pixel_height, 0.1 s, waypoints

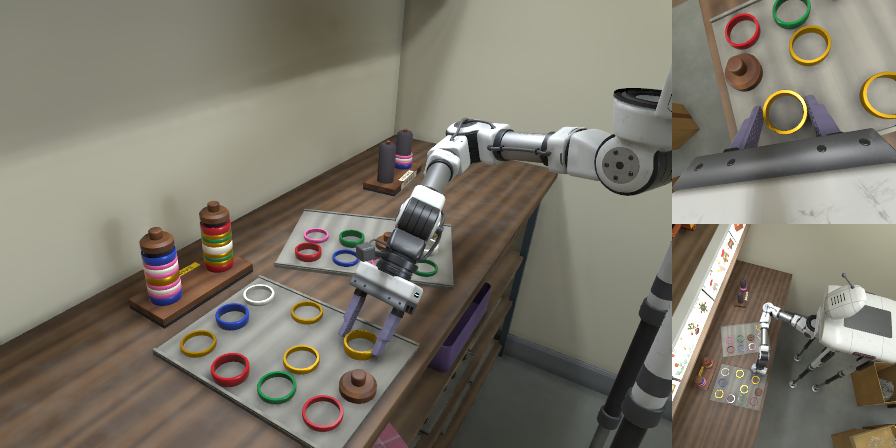R 58 560 639, -42 77 -49, -76 0 66, 59. Base. Camera 588, 1 47 88, 100 -3 0

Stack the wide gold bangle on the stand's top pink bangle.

R361337030500500500496 B500500500
